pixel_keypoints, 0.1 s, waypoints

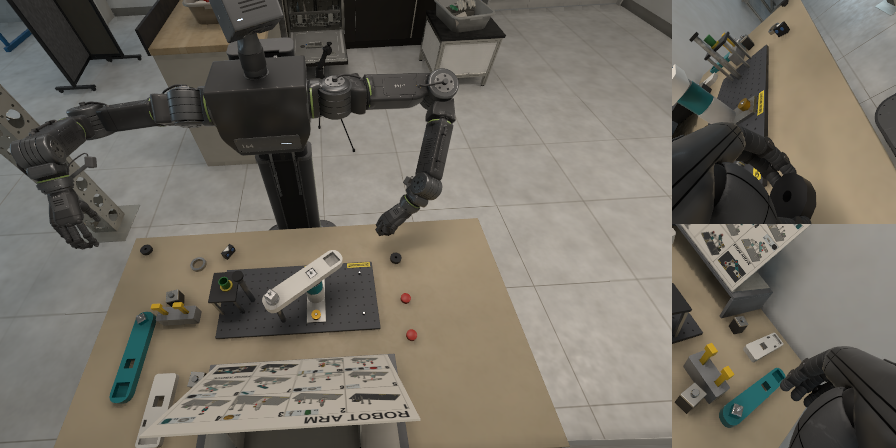R -601 16 763, 3 58 81, 32 76 -56, 68, tips 13 -1 104, 18 80 106, 3 79 105, -11 80 102, -23 78 91. L 172 17 1017, 3 59 81, 92 -33 20, 30, tips 13 -20 104, 21 -62 105, 5 -63 105, -8 -35 48, -18 -35 43. Base. Camera 899, -3 -58 -81

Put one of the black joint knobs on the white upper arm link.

R223463500261487502257532497t500500500i500501499m500500499r500501500l499502499 L541470416543504423533510426t502479493i498511498m500511497r500501501l501501501 B500500500
